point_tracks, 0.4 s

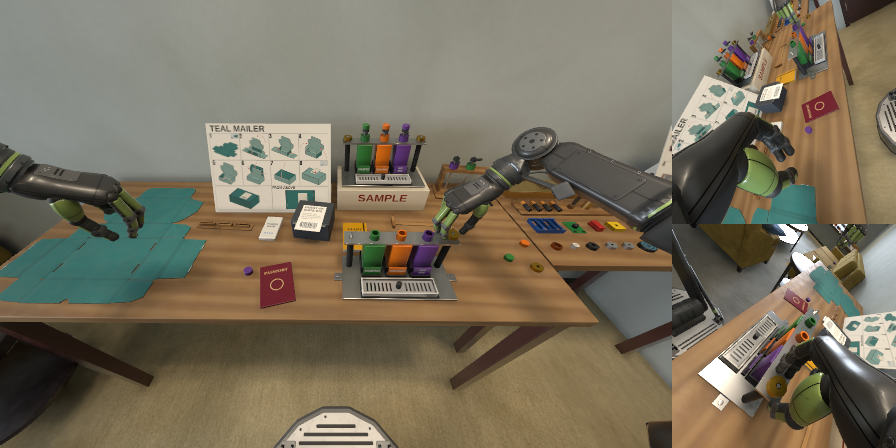R 288 17 548, 0 73 68, -99 10 -11, 35, tips 15 21 124, 24 72 126, 6 72 125, -10 40 66, -21 39 60. L -398 15 416, 0 73 68, -88 32 -34, 14, tips 15 -32 124, 23 -61 126, 7 -61 125, -10 -40 66, -21 -39 59. Base. Head 0 43. Camera 532, 0 -73 -68
0: (473.7, 189.3, 0.466)
1: (463.3, 229.0, 0.551)
2: (442.1, 231.3, 0.545)
3: (0.015, 0.021, 0.124)
4: (0.024, 0.072, 0.126)
5: (0.006, 0.072, 0.125)
6: (-0.010, 0.040, 0.066)
7: (-0.021, 0.039, 0.060)
10: (67.4, 174.2, 0.334)
11: (109.3, 234.1, 0.410)
12: (131.3, 228.0, 0.421)
13: (0.015, -0.032, 0.124)
14: (0.023, -0.061, 0.126)
15: (0.007, -0.061, 0.125)
16: (-0.010, -0.040, 0.066)
17: (-0.021, -0.039, 0.059)
base: (0.000, 0.000, 0.000)
head: (0.000, 0.749)

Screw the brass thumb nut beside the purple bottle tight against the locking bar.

0: (473.9, 189.6, 0.465)
1: (462.6, 229.3, 0.550)
2: (443.7, 231.5, 0.544)
3: (0.015, 0.025, 0.124)
4: (0.024, 0.066, 0.126)
5: (0.006, 0.068, 0.125)
6: (-0.010, 0.041, 0.066)
7: (-0.021, 0.039, 0.059)
10: (67.0, 174.0, 0.332)
11: (108.9, 234.1, 0.409)
12: (131.1, 228.0, 0.420)
14: (0.023, -0.062, 0.125)
15: (0.006, -0.061, 0.124)
head: (0.002, 0.749)
